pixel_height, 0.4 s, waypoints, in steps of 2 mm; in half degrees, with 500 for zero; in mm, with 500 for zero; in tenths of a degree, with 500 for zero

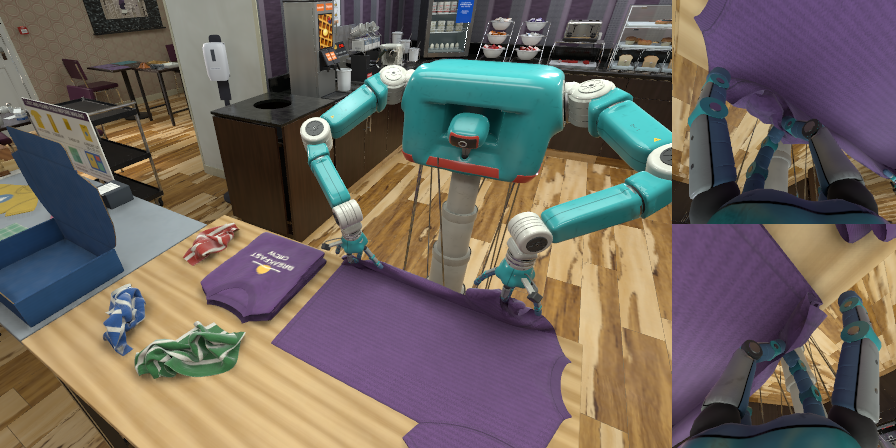R 53 732 904, 15 96 25, 50 -29 81, 0, tips 0 -7 123, 75 0 122, 0 7 123, -83 0 119. L 412 649 642, 6 99 12, -67 13 -73, 0, tips 0 5 124, 75 0 122, 0 -8 123, -76 0 122. Base. Camera 1590, -1 55 84, 100 2 0

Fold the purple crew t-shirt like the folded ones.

R355260427510500494499t500523483i500500500m500468472r498500498 L500313457506514498500t500474480i500500500m500534471r500500500
